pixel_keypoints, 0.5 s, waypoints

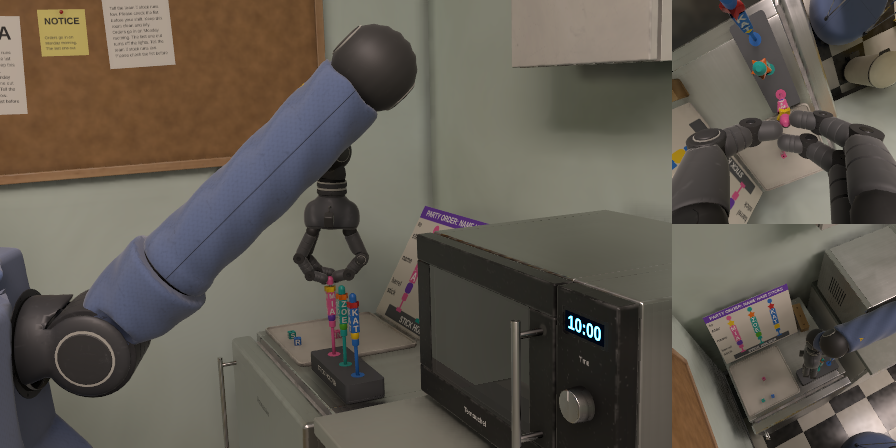R -10 115 1609, -1 98 20, -99 -3 12, 0, tips 0 -13 159, 15 15 161, -15 3 157. Base. Camera 597, -5 -98 -18

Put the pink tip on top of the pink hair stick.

R495500500501586500487584501t500495500i500504500m500505500 B500500500
